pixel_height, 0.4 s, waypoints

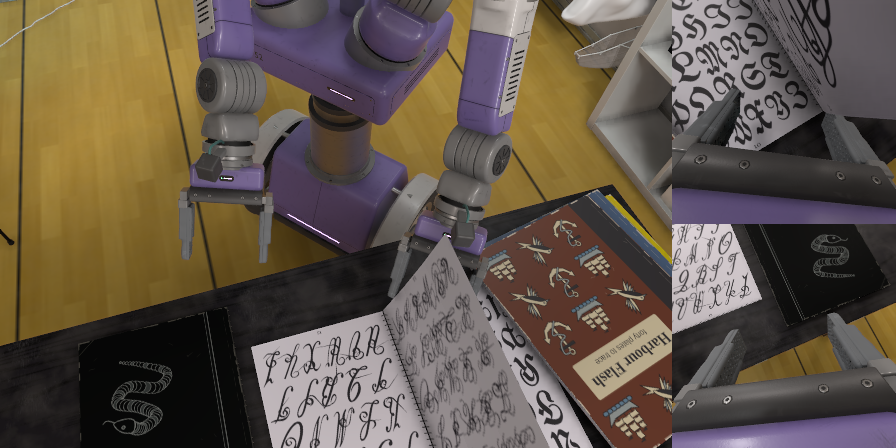R -147 640 376, -8 75 -66, -99 -13 -3, 94. L 145 702 332, -23 76 -61, -92 3 38, 94. Camera 754, 1 83 55, 100 -1 0

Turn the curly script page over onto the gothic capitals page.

R225249113 L427275054506489498500
